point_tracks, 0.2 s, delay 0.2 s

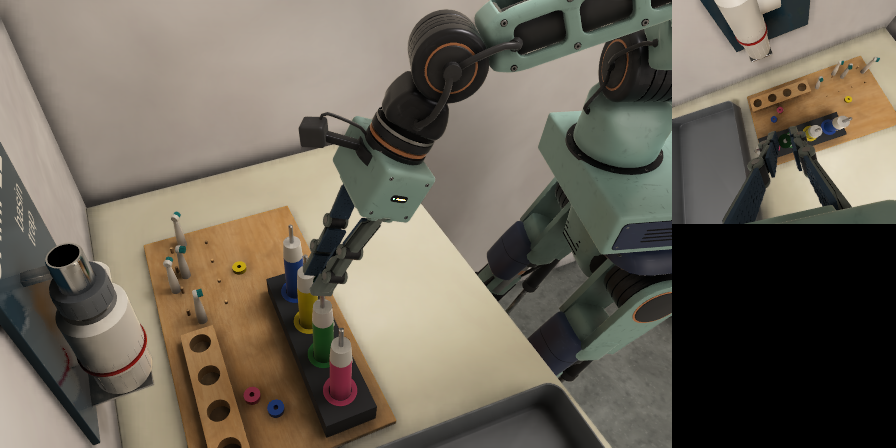R -16 55 637, -41 73 55, -31 -68 67, 21. Base. Camera 721, 0 -70 -71
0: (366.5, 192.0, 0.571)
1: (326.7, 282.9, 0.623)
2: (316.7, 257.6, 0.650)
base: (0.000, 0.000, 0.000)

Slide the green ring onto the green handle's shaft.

0: (365.8, 195.0, 0.574)
1: (325.8, 283.7, 0.628)
2: (317.0, 261.3, 0.652)
